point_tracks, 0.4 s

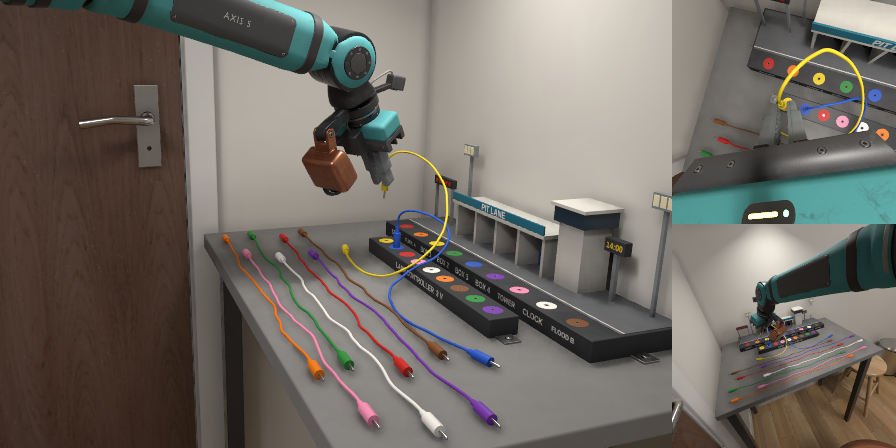R 77 -80 1108, 32 74 59, 76 17 -62, 10. Camera 342, 1 -97 -25
0: (359.9, 115.6, 1.037)
1: (373.8, 174.3, 1.118)
2: (388.4, 176.7, 1.099)

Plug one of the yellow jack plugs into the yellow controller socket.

0: (359.1, 167.7, 1.059)
1: (378.0, 218.4, 1.141)
2: (387.6, 220.4, 1.128)
